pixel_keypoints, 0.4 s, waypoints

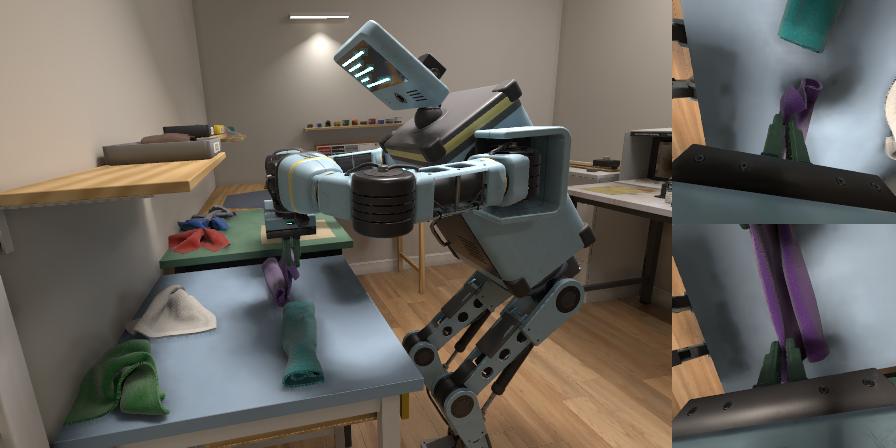R -131 53 1063, 8 100 4, -98 9 -17, 9. L -101 89 917, 3 94 35, -98 9 -17, 7. Base. Camera 1162, -5 -97 -25

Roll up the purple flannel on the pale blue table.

R455432492463498491456499493 L463447490459523490473520491 B500500500
